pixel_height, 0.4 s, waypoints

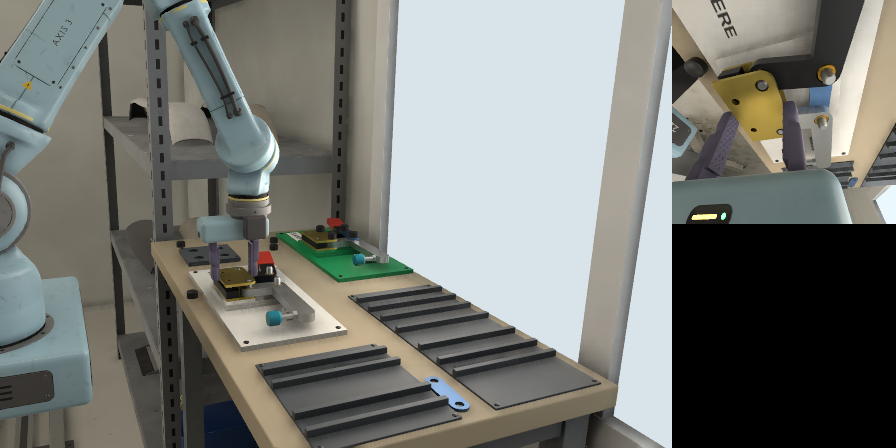R -131 306 934, 0 100 1, 92 0 40, 48. Base. Camera 352, 1 24 97, 100 -3 0

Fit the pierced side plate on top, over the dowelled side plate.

R248272039500500500490 B500500500
